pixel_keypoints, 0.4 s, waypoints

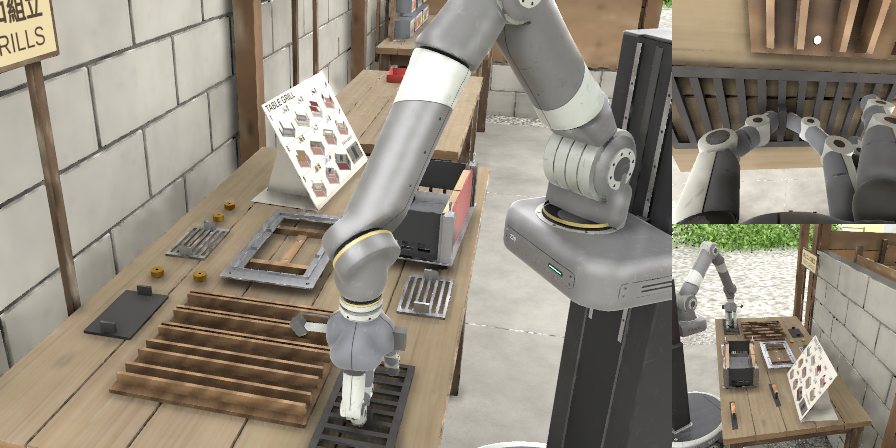R 38 274 1071, 2 88 48, 25 -47 85, 3, tips 0 -17 175, 30 100 174, 0 10 178, -30 100 174. Base. Camera 724, 1 -91 -41

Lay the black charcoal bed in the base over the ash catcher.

R523582479522689482524678479t500526487i500496501m500461474r500495502 B500500500
